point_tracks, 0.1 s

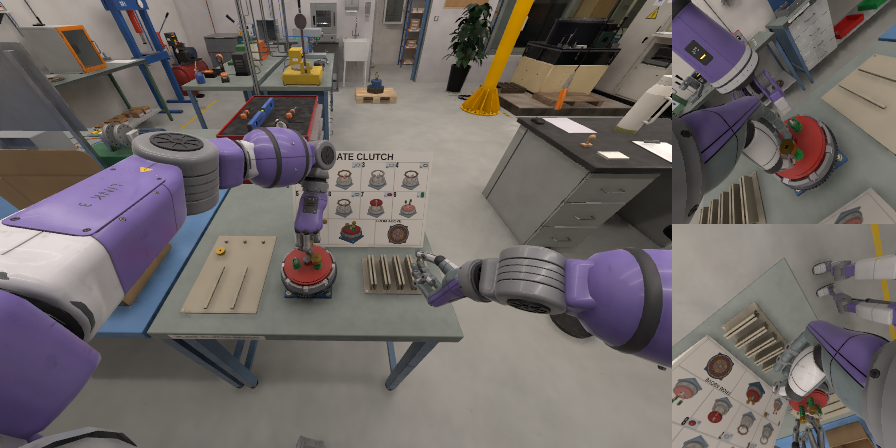R 185 92 499, -38 -38 85, -3 92 40, 14, tips 14 23 124, 24 50 125, 7 52 125, -10 43 56. L -73 49 594, 0 71 70, 14 -70 70, 22, tips 15 -27 124, 24 -65 125, 6 -64 124, -10 -42 56. Base. Head 14 45. Camera 1437, 0 -71 -70
0: (464.9, 300.1, 0.398)
1: (419.5, 257.7, 0.493)
2: (416.8, 270.4, 0.506)
3: (0.014, 0.023, 0.124)
4: (0.024, 0.050, 0.125)
5: (0.007, 0.052, 0.125)
6: (-0.010, 0.043, 0.056)
10: (302.7, 207.1, 0.510)
11: (309.3, 235.7, 0.609)
12: (305.7, 247.7, 0.579)
13: (0.015, -0.027, 0.124)
14: (0.024, -0.065, 0.125)
15: (0.006, -0.064, 0.124)
16: (-0.010, -0.042, 0.056)
base: (0.000, 0.000, 0.000)
head: (0.240, 0.779)

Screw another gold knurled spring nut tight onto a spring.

0: (464.7, 300.0, 0.398)
1: (419.3, 257.6, 0.493)
2: (416.6, 270.4, 0.506)
3: (0.013, 0.023, 0.124)
4: (0.024, 0.050, 0.126)
10: (302.3, 207.1, 0.510)
11: (304.5, 235.6, 0.609)
12: (309.4, 247.6, 0.579)
13: (0.016, -0.027, 0.124)
14: (0.024, -0.066, 0.125)
15: (0.006, -0.066, 0.124)
